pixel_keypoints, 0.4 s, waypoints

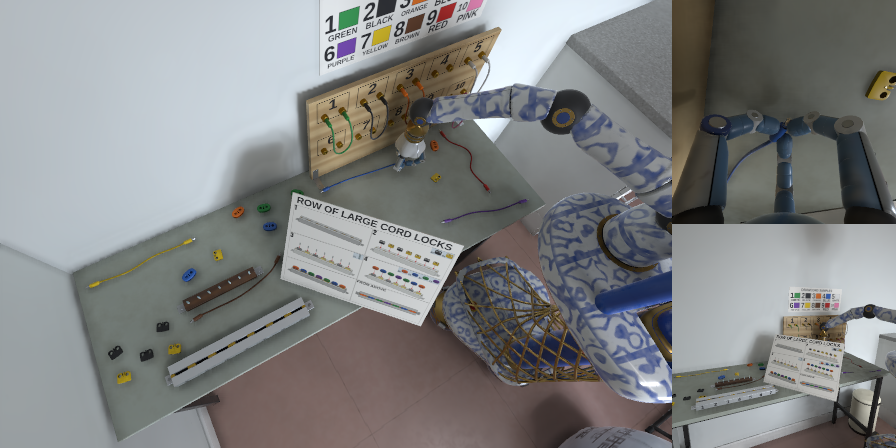R 225 -202 1186, -4 40 92, 38 85 -36, 10, tips 0 -14 132, 10 7 132, -11 7 131. Base. Camera 1016, 4 -41 -91

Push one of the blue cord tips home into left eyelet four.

R585396479575424480577431483t500505497i498496498m502496498 B500500500
